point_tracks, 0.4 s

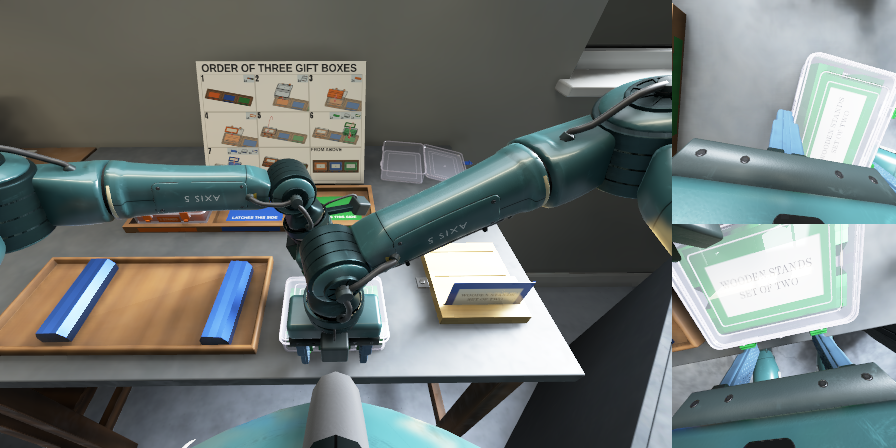R -2 191 442, 0 73 68, 100 -1 1, 74. L -6 94 548, 27 70 66, 3 68 -73, 0. Base. Head 0 43. Camera 475, 0 -73 -68
0: (333.1, 308.9, 0.361)
1: (301.5, 353.1, 0.442)
2: (365.3, 352.0, 0.443)
10: (310.4, 229.7, 0.468)
11: (332.0, 279.0, 0.541)
12: (331.8, 270.1, 0.555)
base: (0.000, 0.000, 0.000)
head: (-0.001, 0.750)

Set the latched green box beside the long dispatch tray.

0: (332.9, 304.9, 0.365)
1: (301.8, 347.9, 0.447)
2: (364.7, 346.9, 0.449)
10: (310.4, 233.3, 0.463)
11: (332.1, 283.5, 0.534)
12: (332.0, 274.6, 0.549)
